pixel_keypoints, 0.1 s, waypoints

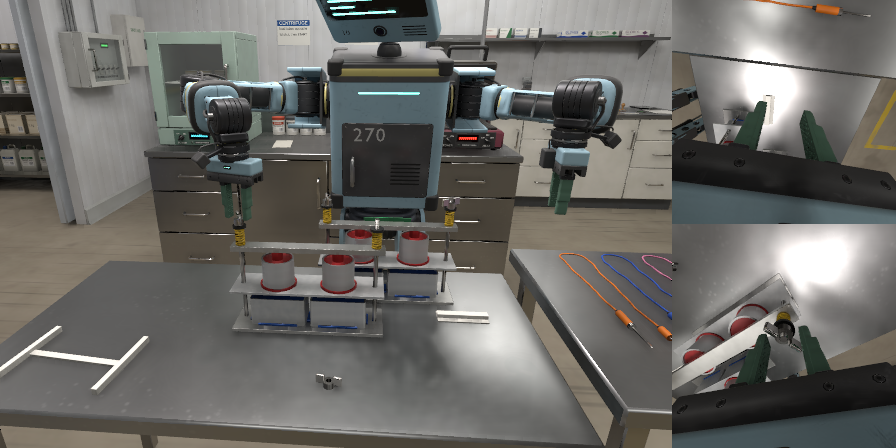R -215 -24 964, 0 94 35, -92 -14 36, 36. L 455 -40 904, 0 94 35, -19 35 -92, 42. Base. Camera 587, 0 -94 -35

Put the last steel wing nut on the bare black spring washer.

R397399499412483499391478499 L728383501723477500715463500 B500500500
